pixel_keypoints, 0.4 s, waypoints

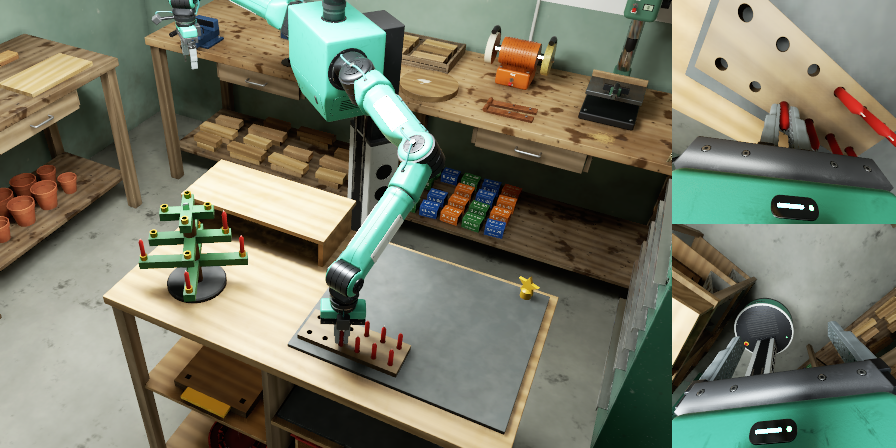R -498 -566 2217, -2 78 62, -41 -58 71, 110. L 14 292 1665, -3 78 62, 100 3 2, 11. Base. Camera 1319, 2 -78 -62

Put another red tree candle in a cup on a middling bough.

R350201500359263500350241500 L506613494509662495500662495 B500500500
